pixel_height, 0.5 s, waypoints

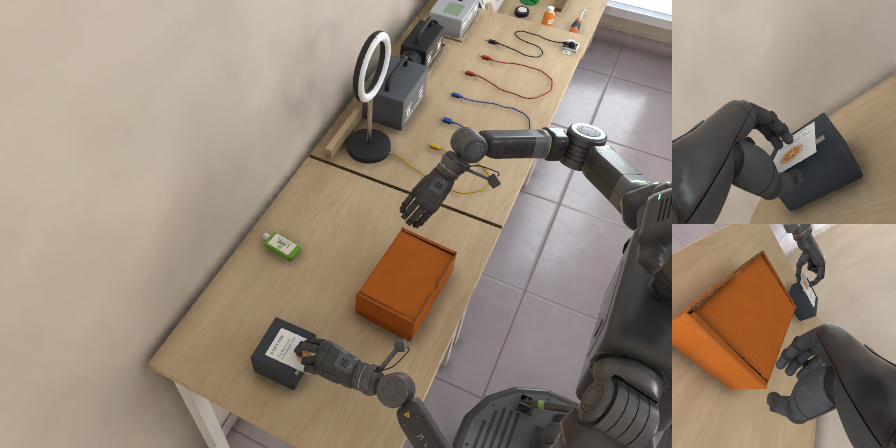R 190 1201 977, -36 93 13, -50 -7 -86, 29, tips 15 25 124, 21 69 125, 4 69 125, -13 70 121, -27 72 109. L -77 1265 624, -63 71 31, 64 71 -31, 32, tips 15 -23 125, 23 -69 125, 6 -71 125, -10 -41 66, -22 -39 59. Base. Camera 1347, -1 78 62, 100 1 0

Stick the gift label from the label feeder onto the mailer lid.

R417216146500500500501t500500500i500500500m500500500l500499500 L308354089500500500483t500492499i500510500m500508500r500500500l500500500 B500500500
